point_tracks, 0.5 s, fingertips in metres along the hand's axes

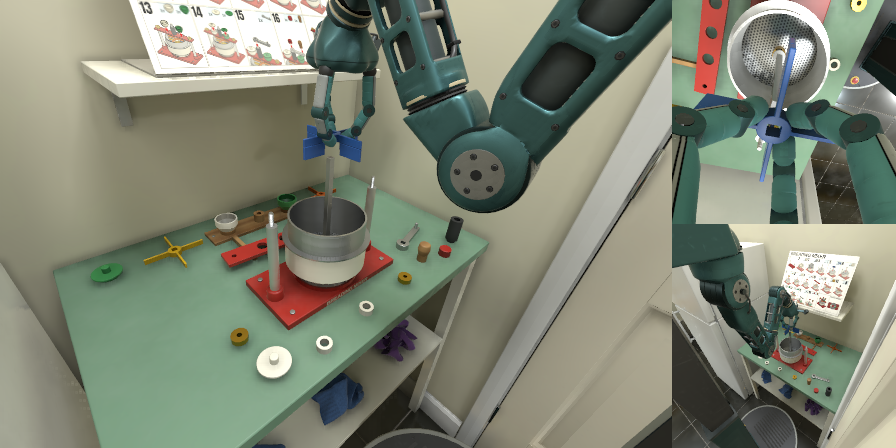R 3 -141 495, -6 84 54, 46 50 -73, 18, tips 0 -22 152, 9 5 152, -17 10 152. Base. Camera 1237, 6 -84 -53
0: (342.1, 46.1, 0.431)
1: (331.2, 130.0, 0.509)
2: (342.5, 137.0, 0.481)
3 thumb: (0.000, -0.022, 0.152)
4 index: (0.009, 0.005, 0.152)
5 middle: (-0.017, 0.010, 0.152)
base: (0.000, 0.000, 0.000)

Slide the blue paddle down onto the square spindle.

0: (344.2, 68.7, 0.445)
1: (332.4, 148.1, 0.517)
2: (338.3, 153.0, 0.500)
3 thumb: (0.000, -0.010, 0.147)
4 index: (-0.001, -0.002, 0.146)
5 middle: (-0.005, 0.000, 0.145)
